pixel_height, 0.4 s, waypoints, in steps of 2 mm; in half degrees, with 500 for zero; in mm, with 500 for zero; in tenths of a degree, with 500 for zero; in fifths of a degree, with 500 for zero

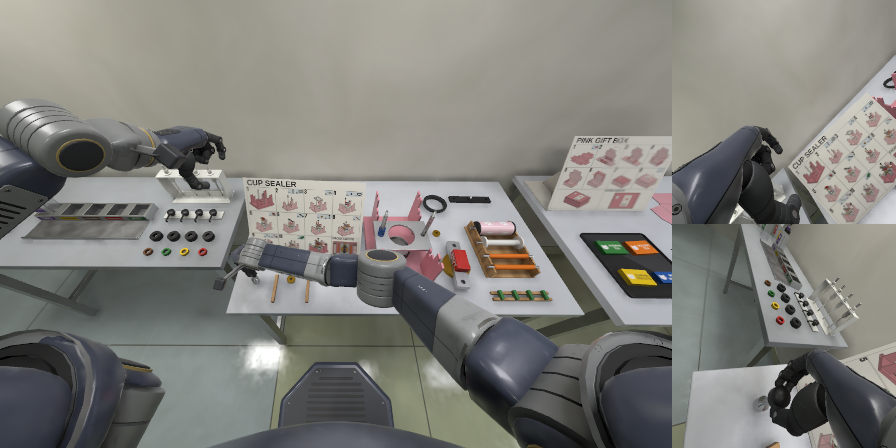R -286 684 335, 1 100 -1, -76 1 65, 23, tips 15 26 124, 25 64 126, 6 64 126, -10 42 56, -22 42 51. L -265 316 393, 7 96 26, -25 26 -93, 41, tips 15 -9 117, 15 -85 118, 6 -43 74, -10 -40 66, -21 -39 59. Base. Head 0 52. Camera 1513, 0 79 61, 100 0 0

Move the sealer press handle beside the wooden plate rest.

R249270412500500500485t502521494i498489497m500490496r500500500l500500500 L214170598500500500501t500501500i500500500m500500500r500500499l500501499 B500500500 E499499
